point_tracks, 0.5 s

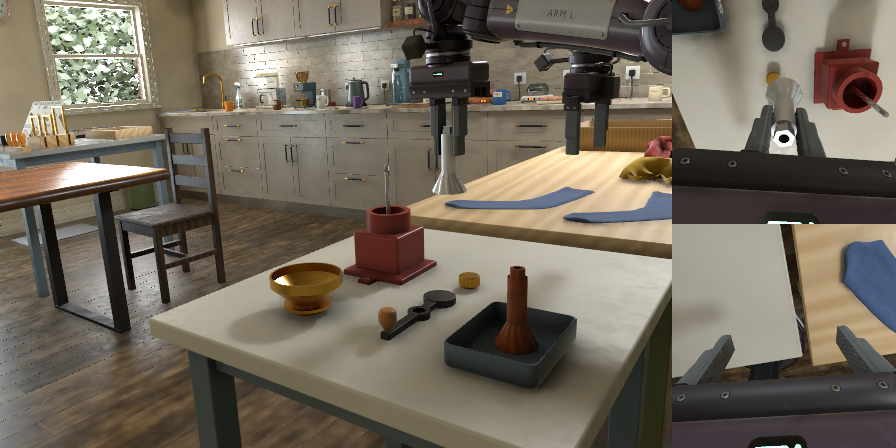R 441 -142 1006, 6 97 24, 70 -21 68, 110. L 170 -116 858, 6 97 24, -68 -14 72, 23. Base. Camera 1127, -6 -97 -24
0: (588.9, 72.2, 0.977)
1: (570.4, 147.0, 0.961)
2: (599.8, 138.5, 1.050)
10: (447.1, 63.2, 0.829)
11: (436.5, 145.4, 0.873)
12: (460.0, 146.5, 0.843)
base: (0.000, 0.000, 0.000)

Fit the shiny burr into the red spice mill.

0: (588.9, 72.3, 0.977)
1: (570.3, 147.1, 0.961)
2: (599.7, 138.6, 1.050)
10: (394.3, 32.5, 0.892)
11: (390.0, 110.6, 0.934)
12: (403.7, 110.7, 0.909)
